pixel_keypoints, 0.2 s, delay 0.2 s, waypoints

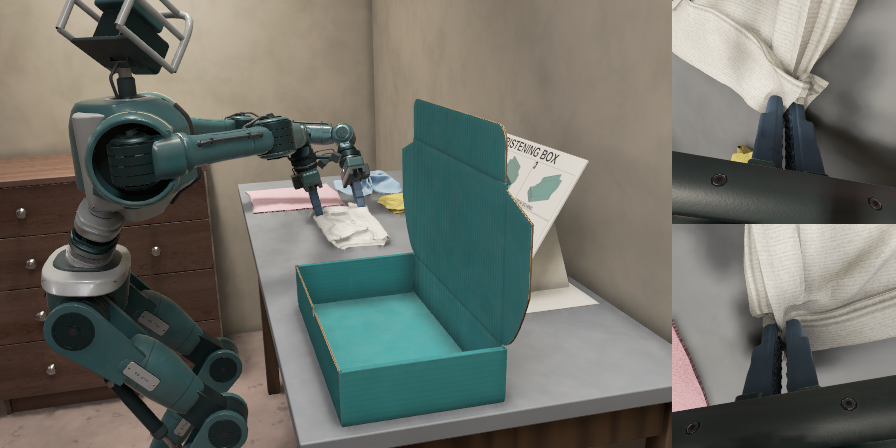R -49 -36 1764, 25 91 32, 21 27 -94, 6. L 67 -53 1790, 21 94 -27, -15 30 94, 5. Base. Camera 497, -4 -96 -29

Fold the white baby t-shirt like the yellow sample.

R471407486481469484483472489 L515401486524463484525461488 B500500500
